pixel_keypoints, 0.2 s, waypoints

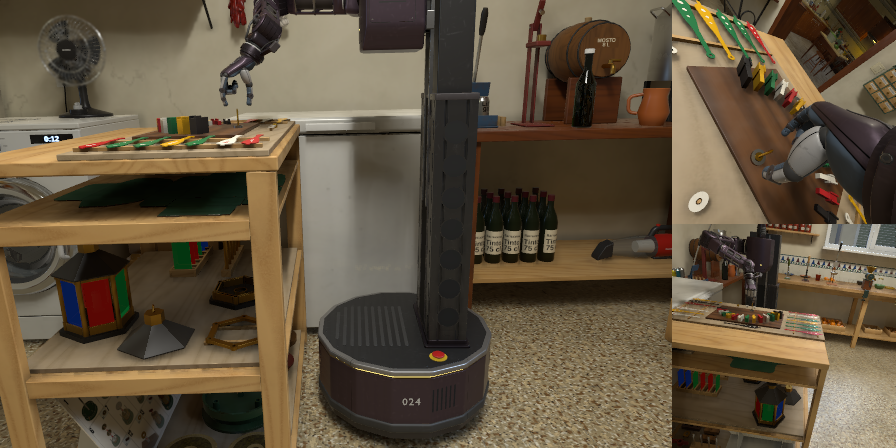R -258 -316 1258, 2 97 26, -90 13 -42, 33, tips 13 7 105, 13 67 105, 5 37 62, -8 33 56, -18 32 50. Base. Camera 944, -2 -96 -27

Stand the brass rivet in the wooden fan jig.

R397246501407319498393320504t500512500i500488500m500500500r500499500l500500500
